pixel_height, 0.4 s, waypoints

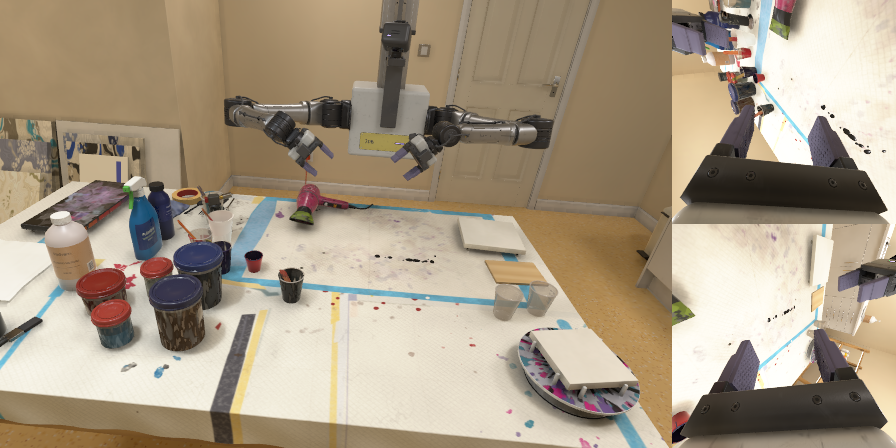R -21 462 1260, 77 64 -3, 64 -77 6, 68. L 239 461 1257, -76 63 -15, 64 77 5, 67. Base. Camera 725, 3 48 88, 100 -5 0

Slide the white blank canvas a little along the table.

R320162264500500500500 L400166264500500500500 B500522508
